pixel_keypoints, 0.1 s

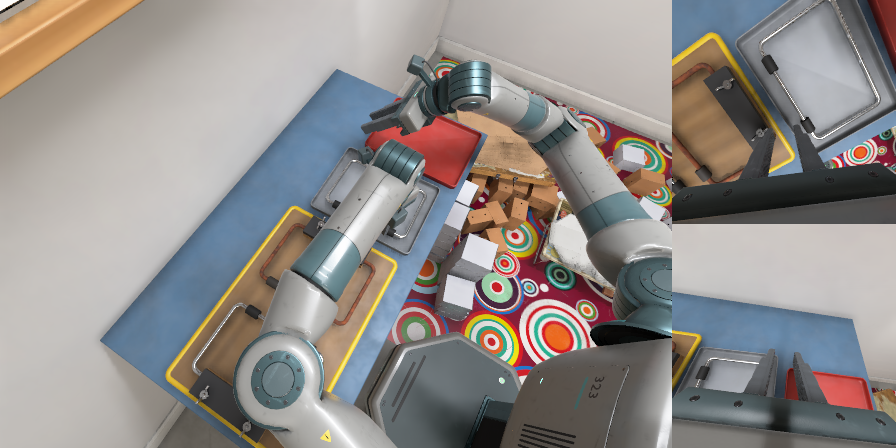R 87 -249 794, -60 0 80, 51 -77 39, 34. L 89 24 744, -3 44 90, 80 -53 28, 37. Camera 735, 3 -43 -90

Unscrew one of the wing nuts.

R572326501 L534466511536496508519512512
